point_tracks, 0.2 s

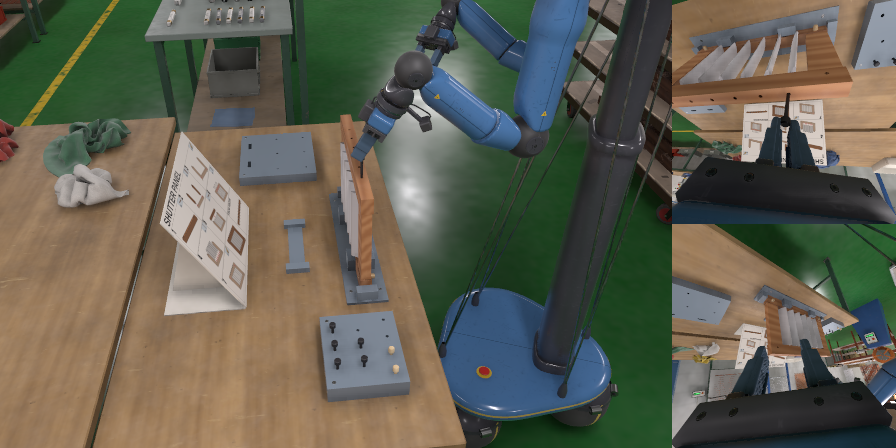R 244 -444 1696, -44 90 -6, 79 35 -50, 45. L 53 -159 1304, -45 64 62, -24 58 -78, 12. Base. Camera 982, -2 -81 -59
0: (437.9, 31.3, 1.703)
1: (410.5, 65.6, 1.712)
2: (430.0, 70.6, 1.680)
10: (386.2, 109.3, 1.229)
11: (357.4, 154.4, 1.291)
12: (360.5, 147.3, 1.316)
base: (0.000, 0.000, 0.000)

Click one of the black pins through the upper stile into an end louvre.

0: (437.9, 31.3, 1.703)
1: (410.5, 65.6, 1.712)
2: (430.1, 70.5, 1.679)
10: (386.5, 112.0, 1.233)
11: (358.3, 155.5, 1.299)
12: (360.3, 151.0, 1.315)
